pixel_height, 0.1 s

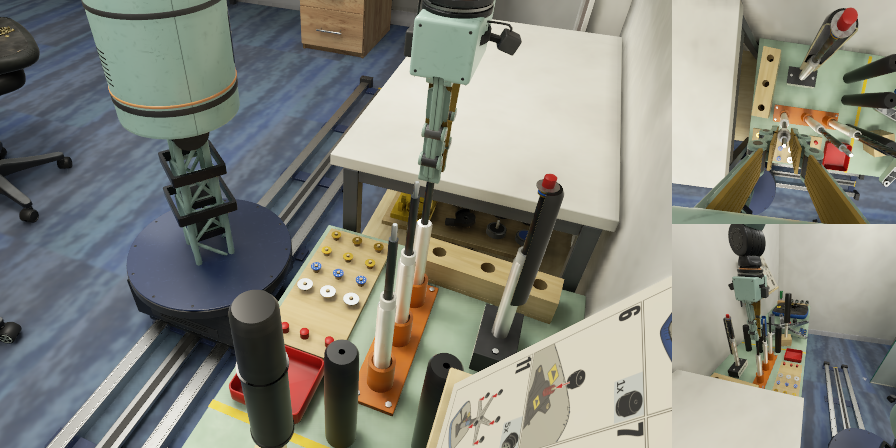R 155 464 688, 0 100 0, -39 0 -92, 23. Base. Camera 799, 0 65 76, 100 0 0

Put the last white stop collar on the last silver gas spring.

R429184291500500500492 B500500500
